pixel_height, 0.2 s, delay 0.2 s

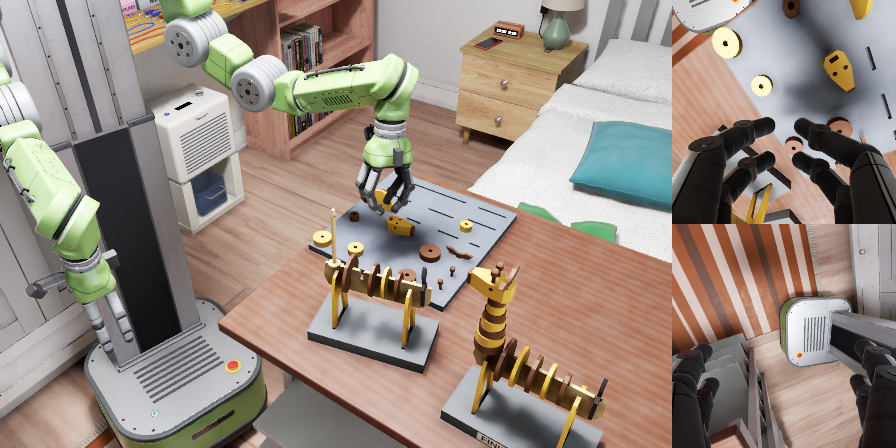R -443 762 732, -14 97 18, -61 -23 76, 126, tips 18 -74 147, 18 74 147, -18 74 147, -18 -74 147. L 78 708 963, -6 99 -15, 92 11 38, 17, tips 18 16 146, 18 -16 146, -18 -16 146, -18 16 147. Base. Camera 855, -2 62 79, 100 3 0

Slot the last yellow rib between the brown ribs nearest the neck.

R098310093500500500500t500500500i500500500m500500500r500500501 L382189121511467500501t500500500i500500500m500500500r500500499 B500500500
